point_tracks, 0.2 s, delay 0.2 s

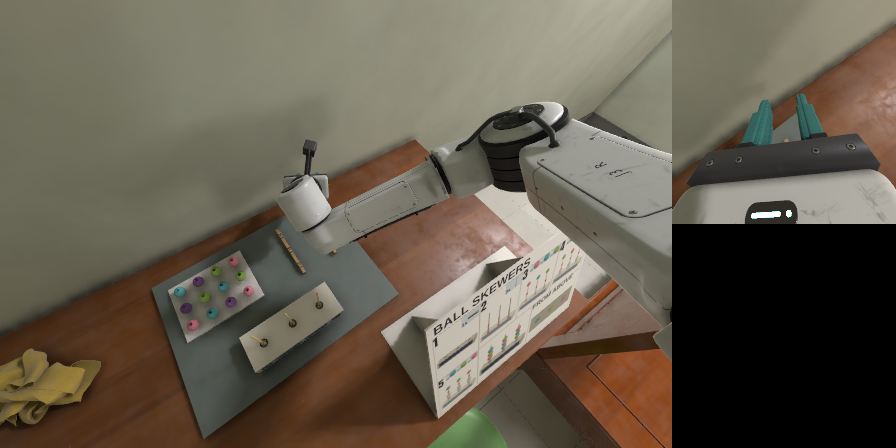R -71 -114 682, -6 -34 94, 100 -7 4, 35. Base. Head -30 60. Camera 667, 0 -50 -87
0: (304.9, 188.6, 0.570)
1: (296.2, 178.9, 0.681)
2: (318.0, 177.6, 0.683)
base: (0.000, 0.000, 0.000)
head: (-0.525, 1.047)

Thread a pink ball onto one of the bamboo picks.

0: (304.9, 188.7, 0.570)
1: (296.3, 178.9, 0.682)
2: (318.0, 177.6, 0.684)
base: (-0.008, 0.018, 0.000)
